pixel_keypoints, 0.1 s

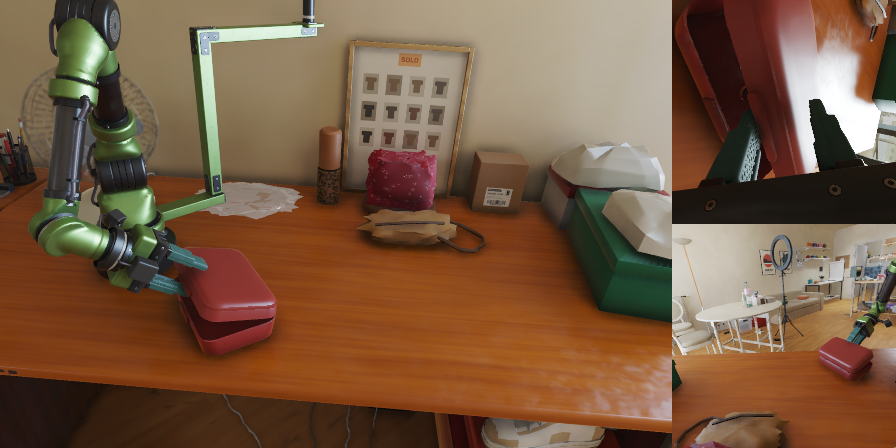R -254 91 806, 65 37 66, 57 -82 -10, 46. Camera 590, 5 -87 -49

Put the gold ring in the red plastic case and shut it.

R281568508339617508357571506
